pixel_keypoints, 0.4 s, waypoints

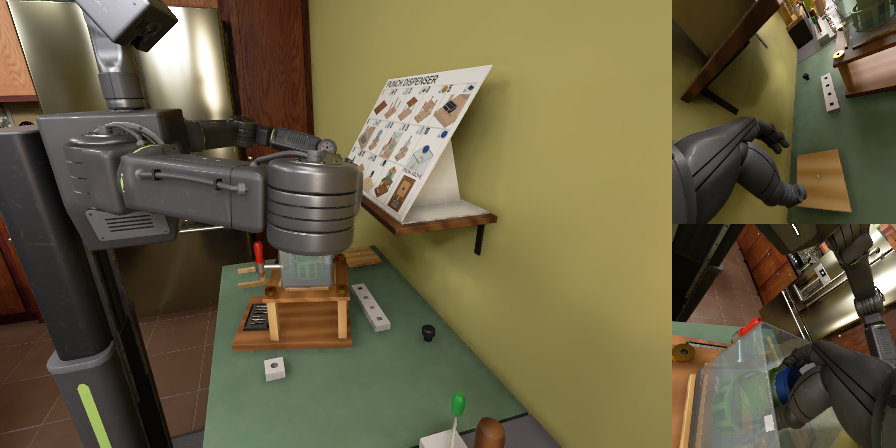R -71 25 774, 9 84 53, -72 -31 62, 47, tips 13 9 104, 20 68 105, 6 68 105, -8 36 47, -18 35 42. L 33 -63 1134, 2 93 35, -72 -23 65, 50, tips 13 -8 104, 20 -71 105, 5 -71 105, -9 -34 56, -18 -33 50. Base. Camera 549, -2 -93 -36

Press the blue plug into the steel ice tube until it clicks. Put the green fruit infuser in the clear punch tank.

R461446500480523497459507503t500499500i500501500m500501500r500500500l500500500 L508420500500469503517474497t500500500i500499500m500500500r500500500l500500500 B500500500
